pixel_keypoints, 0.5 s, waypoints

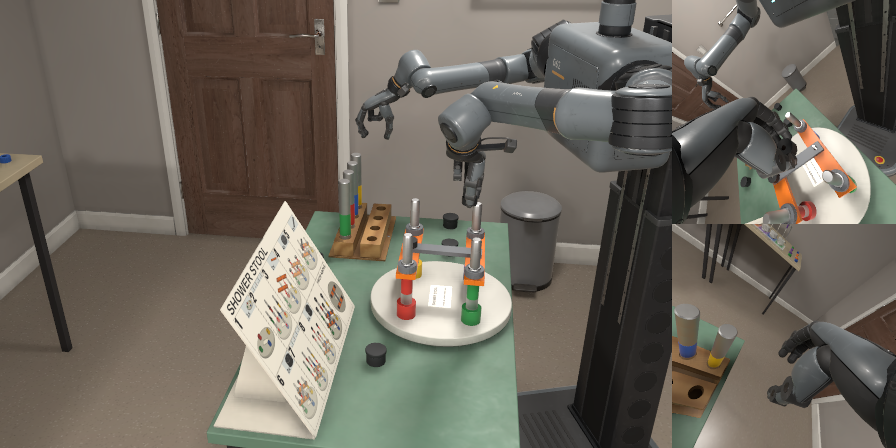R 112 -257 1973, 3 88 47, -93 -15 35, 49, tips 17 14 124, 26 79 124, 6 80 125, -13 41 67. L 277 -58 1428, 2 89 46, -27 44 -85, 22, tips 17 -26 124, 25 -64 125, 6 -65 124, -14 -43 56. Base. Camera 916, -3 -89 -46

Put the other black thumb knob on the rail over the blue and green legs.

R538302500549365501528361499t500500500i500500500m500500500r500500500 L644424548638504552642497541t502479494i499511497m500510496r500500500 B500500500
